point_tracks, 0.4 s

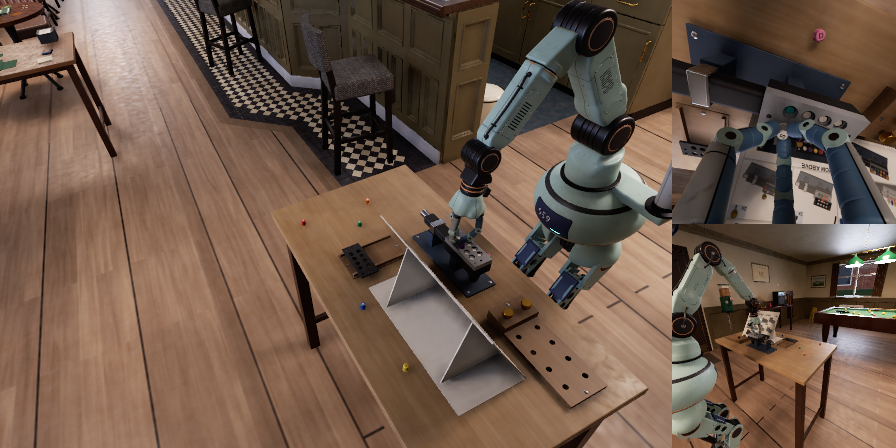R 343 37 1230, -6 82 58, 23 57 -79, 10, tips 0 -14 146, 10 6 145, -11 7 147. Base. Camera 1003, -8 -74 -67
0: (467.5, 200.0, 1.161)
1: (455.3, 233.1, 1.241)
2: (460.2, 239.5, 1.218)
3: (0.000, -0.014, 0.146)
4: (0.010, 0.006, 0.145)
5: (-0.011, 0.007, 0.147)
base: (0.000, 0.000, 0.000)

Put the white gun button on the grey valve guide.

0: (467.6, 199.9, 1.161)
1: (454.8, 232.4, 1.244)
2: (460.8, 240.2, 1.215)
3: (0.000, -0.017, 0.146)
4: (0.013, 0.008, 0.145)
5: (-0.014, 0.009, 0.147)
